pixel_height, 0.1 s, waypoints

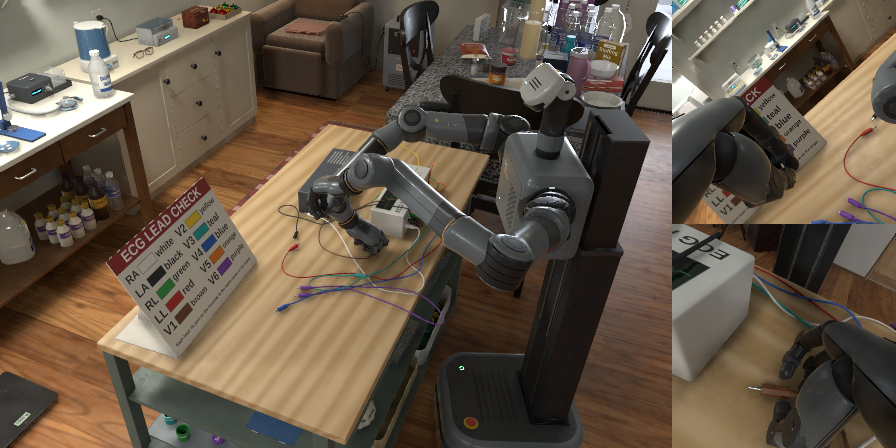R 100 1126 1497, 2 95 32, 93 10 -36, 11, tips 17 27 107, 26 66 109, 6 44 75, -13 40 67. L -28 834 1260, -16 98 11, 82 19 -55, 0, tips 16 -42 121, 24 -53 125, 6 -51 124, -13 -52 121. Base. Camera 1129, 0 57 82, 100 0 0

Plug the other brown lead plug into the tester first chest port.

R368247000500498500501t500500500i500500500m500500500r500500500 L325210295500500501500t500501500i500502500m500501500r500500500 B500500500
